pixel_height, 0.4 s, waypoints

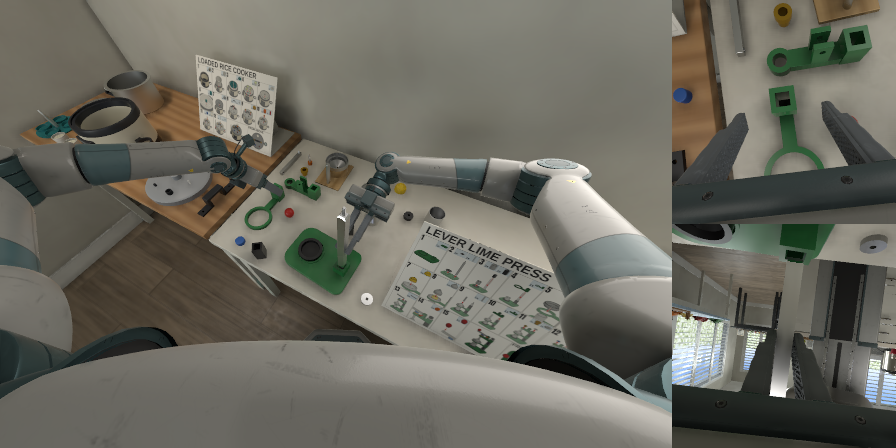R 21 541 266, -50 34 -79, 84 -1 -54, 19. L -244 609 541, 23 89 39, 86 0 -51, 93. Base. Camera 704, 0 85 53, 100 0 0

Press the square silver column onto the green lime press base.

R343247153500501501481 L267186094 B500500500
